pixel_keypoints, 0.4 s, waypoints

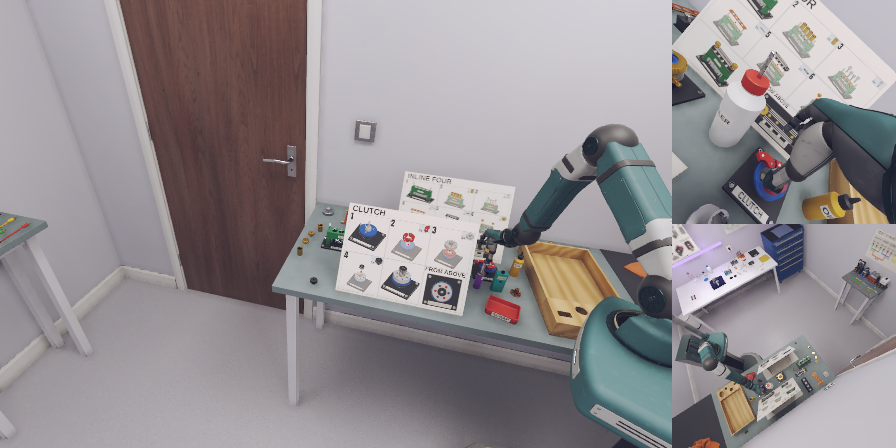R 541 106 1303, -15 74 65, 5 -65 76, 47, tips 16 6 122, 15 91 125, 7 43 74. Base. Camera 859, 6 -83 -55

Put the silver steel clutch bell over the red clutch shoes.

R665499477651541492646515491t501497503i500500501m500500500 B500500500
